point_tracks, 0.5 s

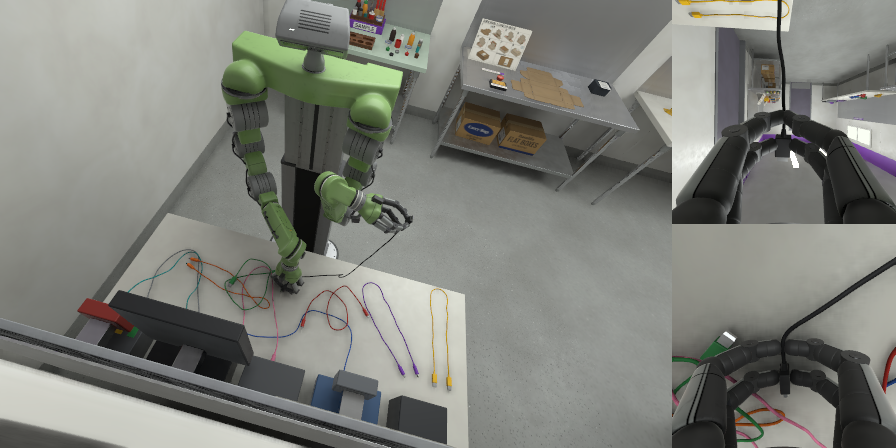R -190 238 1189, -18 63 75, 85 49 -21, 1, tips 19 -9 131, 18 8 131, -18 13 131, -18 -12 131. L 204 -3 949, 87 40 28, 18 -79 59, 0, tips 19 4 146, 18 -5 146, -18 -15 145, -18 14 146. Base. Camera 1124, 14 -57 -81
0: (288.2, 268.3, 1.099)
1: (283.9, 282.9, 1.191)
2: (288.3, 285.8, 1.187)
3: (0.019, -0.009, 0.131)
4: (0.018, 0.008, 0.131)
5: (-0.018, 0.013, 0.131)
6: (-0.018, -0.012, 0.131)
10: (368.5, 205.9, 0.915)
11: (401.1, 219.6, 0.955)
12: (400.7, 224.7, 0.943)
13: (0.019, 0.004, 0.146)
14: (0.018, -0.005, 0.146)
15: (-0.018, -0.015, 0.145)
16: (-0.018, 0.014, 0.146)
base: (0.000, 0.000, 0.000)

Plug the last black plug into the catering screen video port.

0: (288.3, 268.4, 1.100)
1: (284.0, 283.1, 1.192)
2: (288.2, 285.9, 1.188)
3: (0.019, 0.013, 0.112)
4: (0.018, -0.024, 0.100)
5: (-0.018, -0.019, 0.103)
6: (-0.018, 0.020, 0.102)
13: (0.019, -0.034, 0.116)
14: (0.018, 0.046, 0.096)
15: (-0.018, 0.036, 0.104)
16: (-0.018, -0.037, 0.102)
